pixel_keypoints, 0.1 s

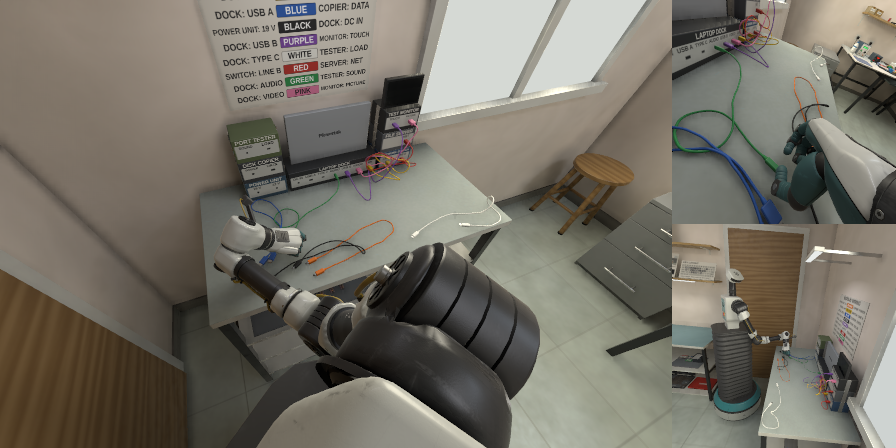R -146 69 828, -8 41 91, 97 -19 17, 8, tips 18 30 106, 18 64 108, 6 43 74, -10 40 66, -21 39 60. Base. Head -56 48. Camera 1496, 1 -66 -75

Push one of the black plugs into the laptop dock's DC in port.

R452508503448534498459529503t500499500i500501500m500500500r500500499l500500500 B500500500
